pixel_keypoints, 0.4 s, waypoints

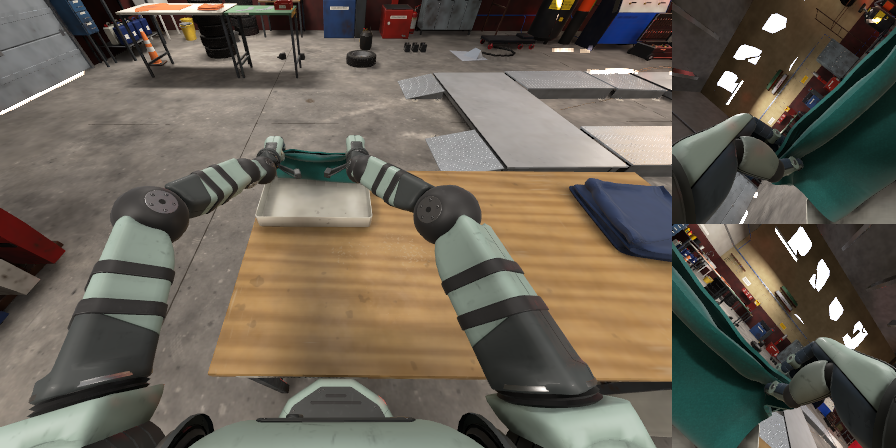R 48 -235 765, -1 0 100, 0 -100 0, 4, tips 14 25 105, 19 42 105, 1 41 107, -11 38 102. L -178 -236 773, -1 -1 100, 0 100 1, 6, tips 13 -26 105, 18 -45 106, 2 -43 106, -10 -40 103. Base. Head 0 50. Camera 1378, 0 -64 -77

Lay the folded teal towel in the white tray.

R515415483513439482513433485t503528489i497483492m503491495r501496498 L435414502445438498445432501t503471488i497520490m502510494r501505498 E499499
